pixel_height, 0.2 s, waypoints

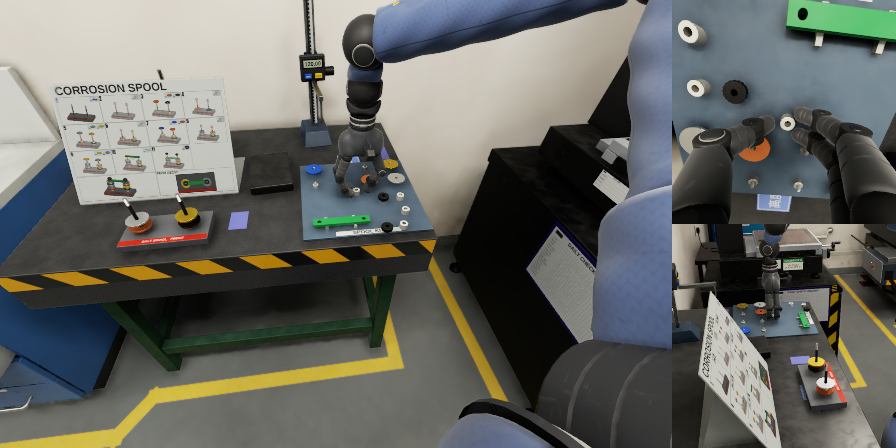R 60 501 669, 0 100 0, -99 0 -15, 23, tips 0 -23 176, 15 22 178, -15 22 178. Base. Camera 531, 0 69 72, 100 0 0

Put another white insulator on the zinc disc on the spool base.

R357186031500500500496t500503500i500496500m500496500 B500500500
